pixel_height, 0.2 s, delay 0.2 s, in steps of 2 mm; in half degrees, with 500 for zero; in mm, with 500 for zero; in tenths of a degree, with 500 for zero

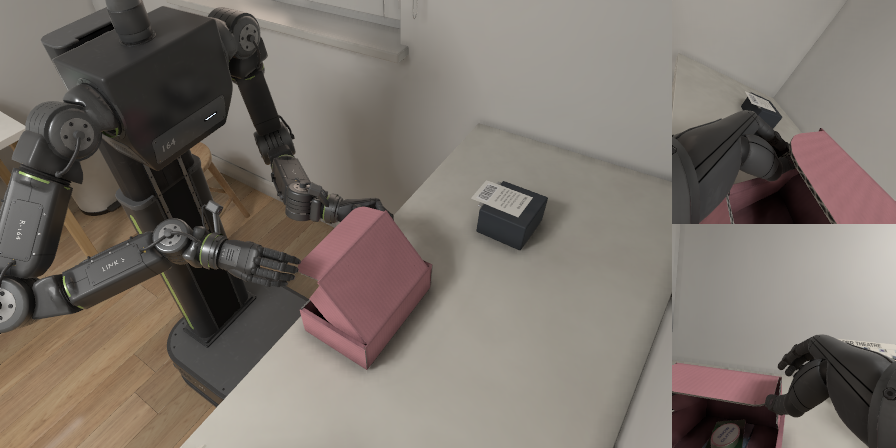R -148 660 569, 80 59 15, 53 -55 -65, 36, tips 13 15 104, 18 63 105, 3 63 105, -11 64 102, -23 66 91. L 38 736 709, 58 16 -80, -81 1 -59, 0, tips 13 -32 104, 18 -42 105, 4 -43 105, -10 -42 101, -23 -40 91. Base. Camera 1665, -7 71 70, 100 9 0

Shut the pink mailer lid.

R305249506468462524501t500500500i500499500m500500500r500500500l500499500 L386229463501501501500t504469483i497523488m500508495r501503498l500500500 B500500500
